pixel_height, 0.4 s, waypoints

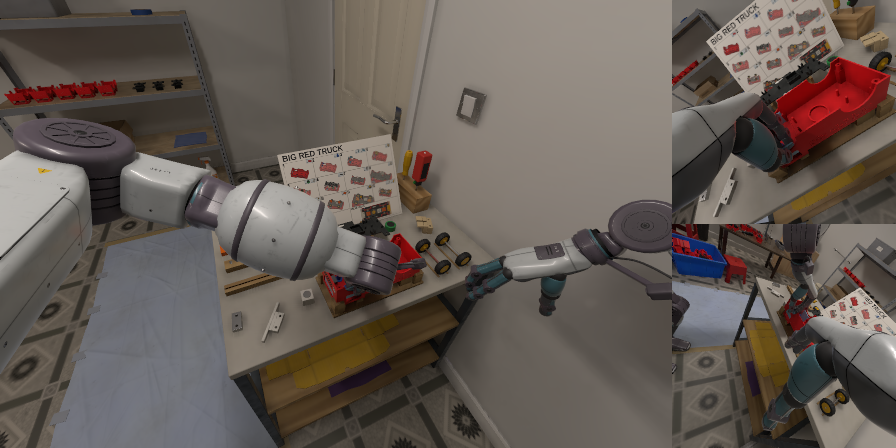R 370 502 331, 0 100 0, -95 0 31, 119, tips 21 -14 152, 30 130 154, 6 130 154. L 50 576 422, 2 100 1, 33 1 -94, 1, tips 22 -47 153, 33 -69 155, 10 -68 154. Base. Camera 663, 0 66 76, 100 0 0

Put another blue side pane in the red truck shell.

R508299160500500500500t500500500i500500500m500500500 L354285086500500500515t500507500i500495500m500492500 B500500500
